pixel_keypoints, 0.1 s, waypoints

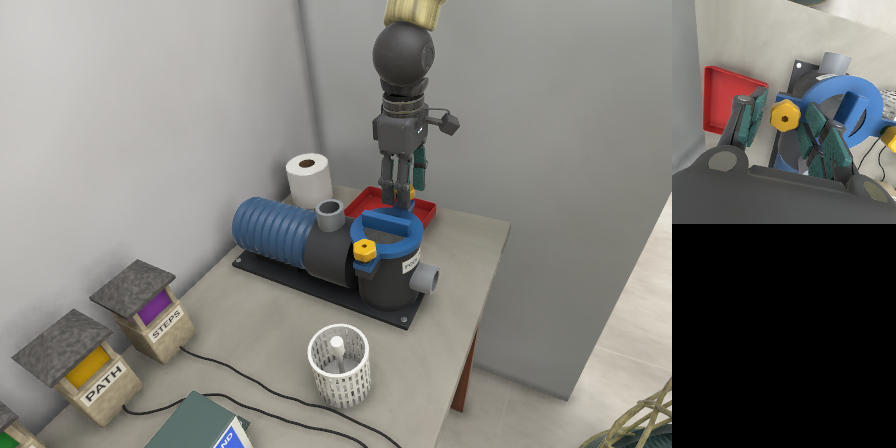R 121 -64 711, 11 77 62, -54 57 -62, 51. Base. Camera 596, -11 -78 -62

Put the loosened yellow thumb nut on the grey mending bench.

R567351498586437476549451521 B500500500
